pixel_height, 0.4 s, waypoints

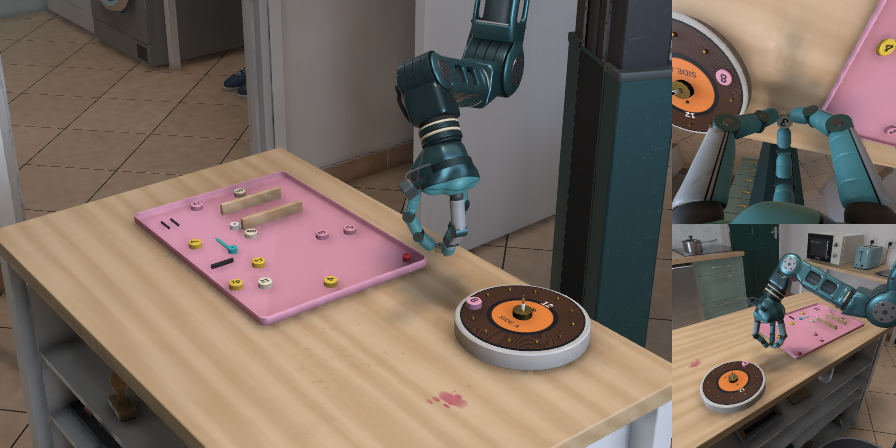R 143 769 1468, 0 100 0, -37 0 93, 18, tips 0 -17 152, 15 9 152, -16 9 152. Base. Camera 860, -1 45 89, 100 2 0

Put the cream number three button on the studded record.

R521278092499478500485t500503499i496497499m504498499 B500500500
